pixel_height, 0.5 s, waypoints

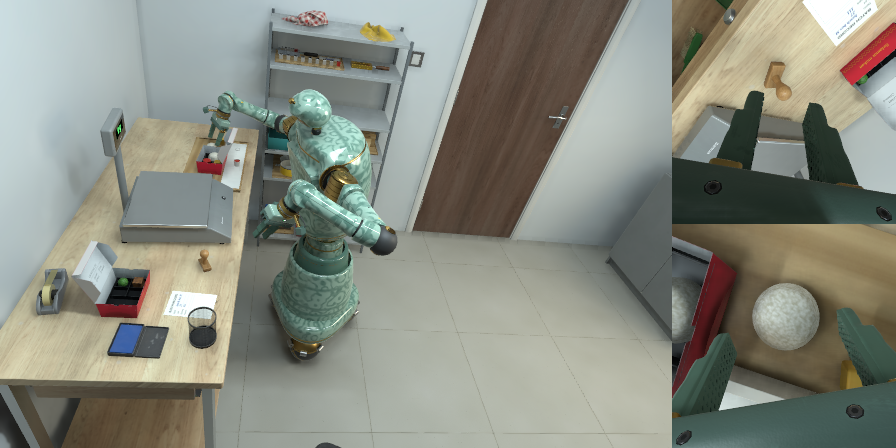R -447 1087 2005, -28 94 -19, -57 -1 82, 77. L -103 924 1117, -55 83 -2, -69 -47 -55, 31. Base. Camera 1157, 9 60 79, 99 -15 0

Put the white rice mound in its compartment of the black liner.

R211146028500500500494 L260233233
